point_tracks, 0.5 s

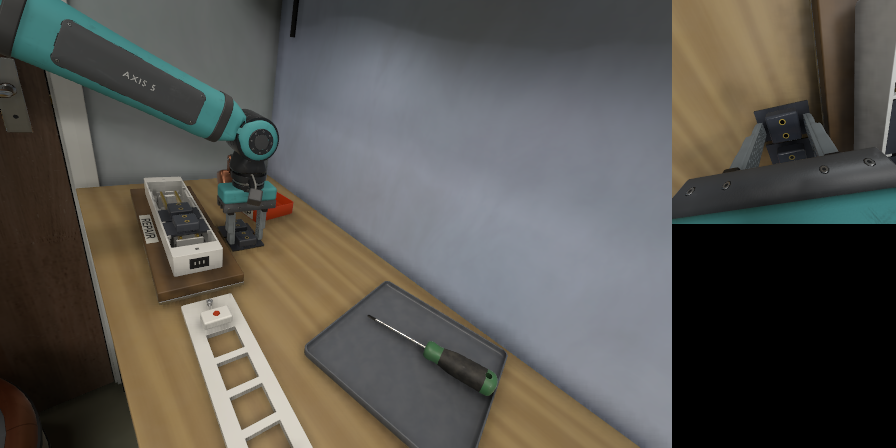R -203 26 678, -19 87 45, -80 13 -58, 53. Camera 389, 19 -87 -45
0: (247.3, 184.7, 0.624)
1: (259.8, 232.1, 0.699)
2: (227.9, 237.0, 0.657)

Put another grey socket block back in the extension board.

0: (247.3, 185.4, 0.624)
1: (255.6, 233.3, 0.694)
2: (232.4, 236.9, 0.663)
